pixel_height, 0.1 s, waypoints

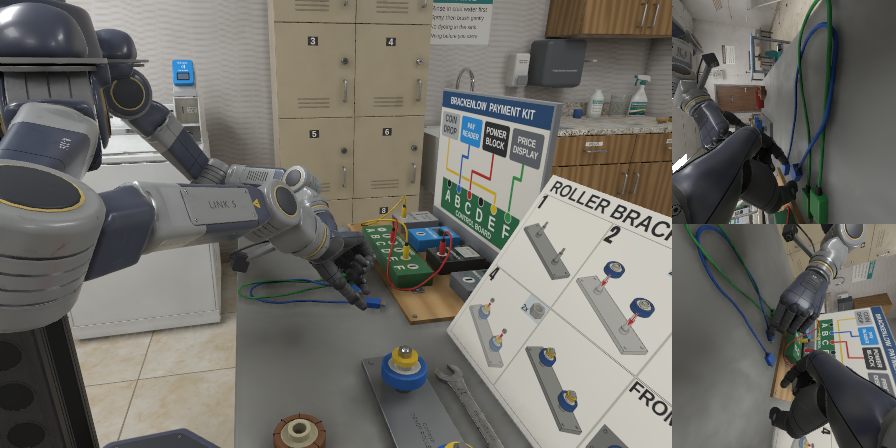R 44 356 625, 59 80 -12, 20 0 98, 18, tips 15 24 124, 15 69 125, 7 44 74, -10 40 66, -21 39 60. L 24 399 760, 68 69 -24, 30 3 95, 13, tips 15 -27 123, 16 -67 124, 6 -44 73, -10 -41 65, -21 -40 59. Base. Camera 426, 0 35 94, 100 0 0

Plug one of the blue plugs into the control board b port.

R361294070500500500499t500500500i500500500m500499499r500500500l500499500 L347283018498507498494t500494499i500507499m500500498r500500498l500500499 B500499500
